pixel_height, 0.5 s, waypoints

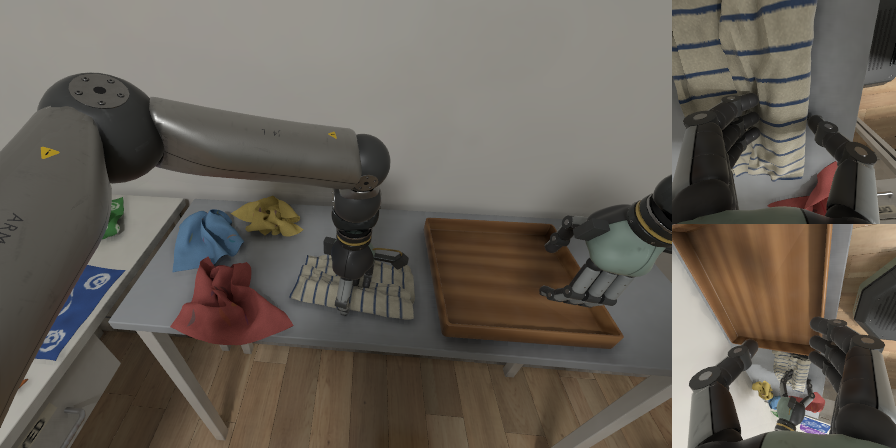R 348 388 341, -13 92 36, -14 34 -93, 60, tips 0 -40 145, 23 38 147, 0 38 146, -23 38 147. L 28 532 403, -1 100 -2, -33 -2 -95, 57, tips 0 38 145, 23 -37 146, 0 -36 147, -23 -36 147. Base. Camera 551, 0 65 76, 100 0 0

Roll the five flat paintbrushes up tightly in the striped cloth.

R558268163500500500501t500499500i500499500m500500500r500500500 L347288018500535500501t500500500i500501500m500499500r500500500 B500500500
